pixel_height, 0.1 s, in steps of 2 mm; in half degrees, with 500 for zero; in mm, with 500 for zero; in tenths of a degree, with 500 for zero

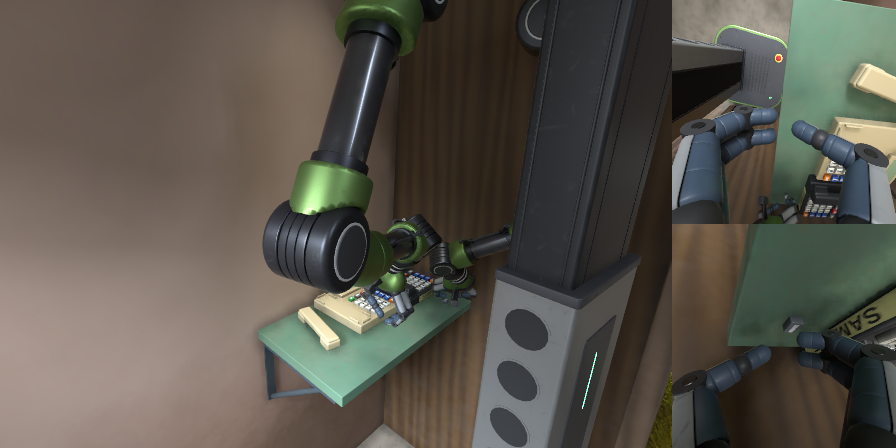R 372 570 1029, 4 77 64, -97 -13 22, 25, tips 0 -22 130, 12 21 131, -12 21 131. L 116 465 722, 0 100 0, -71 0 71, 14, tips 0 16 130, 12 -15 131, -12 -14 130. Base. Camera 1392, 0 30 95, 100 0 0

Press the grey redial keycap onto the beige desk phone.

R448295411467555512501t500500500i500500500m500500500 L385319464500500500501t500500501i500500500m500500500 B500500500
